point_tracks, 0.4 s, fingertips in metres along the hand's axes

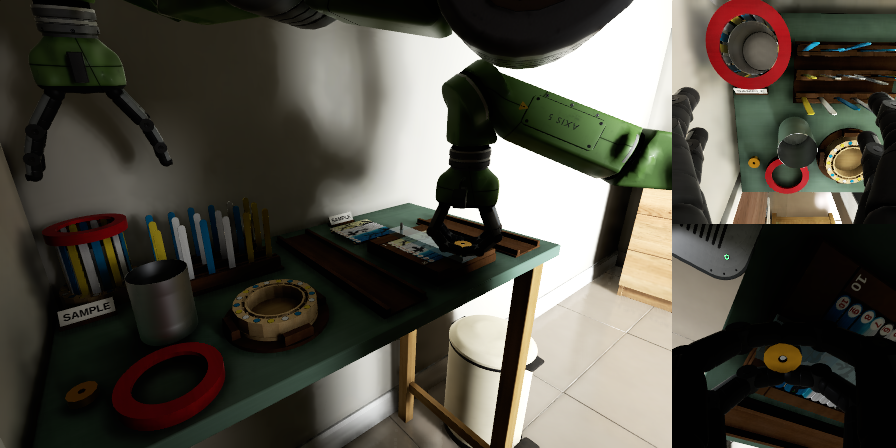R 216 47 589, 7 92 39, -90 -11 43, 0, tips 19 -7 130, 18 5 130, -18 6 130, -18 -6 130. L -319 -88 471, -5 89 46, 84 -21 50, 126, tips 18 74 146, 18 -74 147, -18 -74 147, -18 74 147. Base. Camera 280, -4 -94 -33
0: (466.3, 183.3, 0.542)
1: (467.1, 251.3, 0.585)
2: (454.9, 249.7, 0.593)
3 thumb: (0.019, -0.007, 0.130)
4 index: (0.018, 0.005, 0.130)
5 middle: (-0.018, 0.006, 0.130)
6 ring: (-0.018, -0.006, 0.130)
10: (77.2, 62.4, 0.415)
11: (161.1, 152.9, 0.507)
12: (35.0, 165.4, 0.434)
13 thumb: (0.018, 0.074, 0.146)
14 index: (0.018, -0.074, 0.147)
15 middle: (-0.018, -0.074, 0.147)
16 ring: (-0.018, 0.074, 0.147)
base: (0.000, 0.000, 0.000)

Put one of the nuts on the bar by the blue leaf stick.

0: (463.4, 183.8, 0.546)
1: (471.6, 254.7, 0.575)
2: (450.6, 247.7, 0.605)
3 thumb: (0.019, -0.020, 0.130)
4 index: (0.018, 0.019, 0.131)
5 middle: (-0.018, 0.018, 0.131)
6 ring: (-0.018, -0.019, 0.130)
10: (77.5, 62.6, 0.416)
11: (161.2, 153.0, 0.508)
12: (35.2, 165.5, 0.435)
13 thumb: (0.018, 0.073, 0.147)
